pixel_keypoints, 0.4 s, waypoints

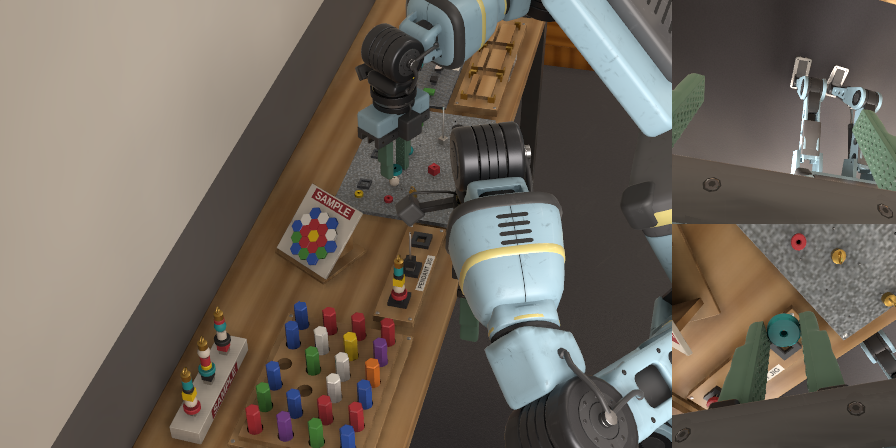R 93 -92 1770, 5 75 66, 73 -47 49, 24. L 171 84 1329, 5 75 66, 30 -64 71, 110. Base. Camera 2040, -5 -75 -66

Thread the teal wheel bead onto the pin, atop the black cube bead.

R564360453560468453570445456 L646490500 B499500500
